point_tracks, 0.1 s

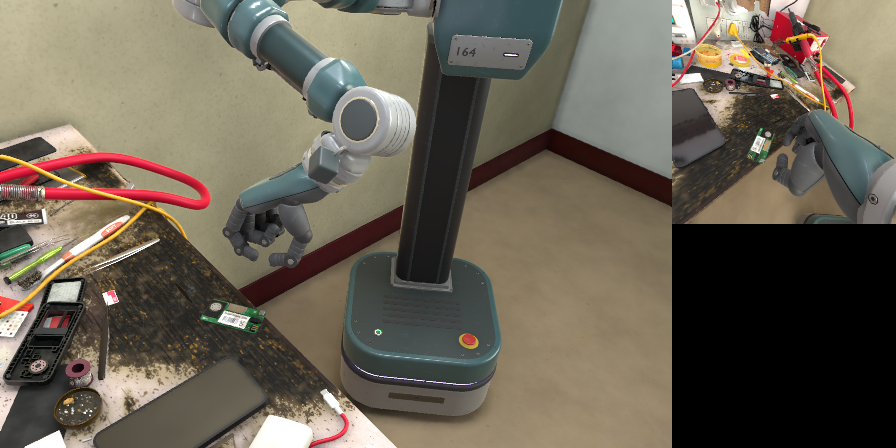R -88 49 681, -14 91 39, -94 -25 24, 5, tips 18 32 106, 18 61 108, 7 43 74, -10 40 66, -21 40 59. Camera 523, 4 -79 -61
0: (272.1, 170.4, 0.634)
1: (272.1, 266.1, 0.678)
2: (253.7, 260.8, 0.684)
3: (0.018, 0.032, 0.106)
4: (0.018, 0.061, 0.108)
5: (0.007, 0.043, 0.074)
6: (-0.010, 0.040, 0.066)
7: (-0.021, 0.040, 0.059)

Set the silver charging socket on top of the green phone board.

0: (281.2, 146.6, 0.646)
1: (276.2, 246.2, 0.676)
2: (257.7, 241.1, 0.682)
5: (0.006, 0.043, 0.074)
7: (-0.021, 0.039, 0.060)
